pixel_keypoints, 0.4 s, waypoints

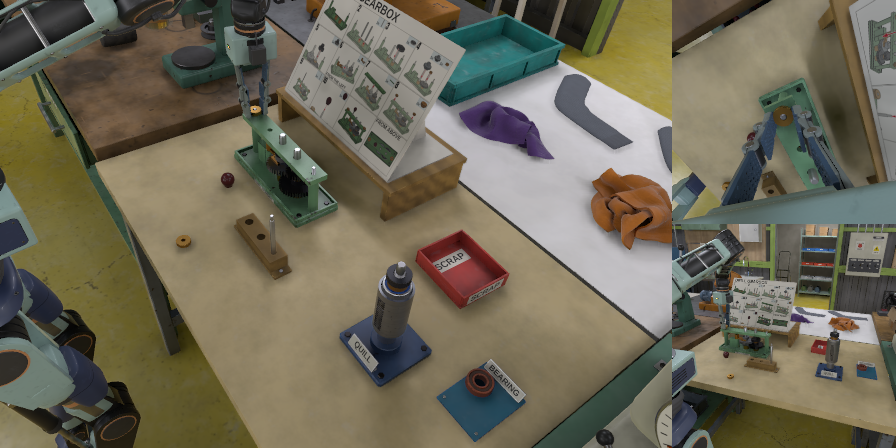R -185 -269 1220, -5 70 71, 90 -27 33, 27. Base. Camera 826, 5 -70 -71

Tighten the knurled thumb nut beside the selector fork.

R415250499414323504422321495 B500500500
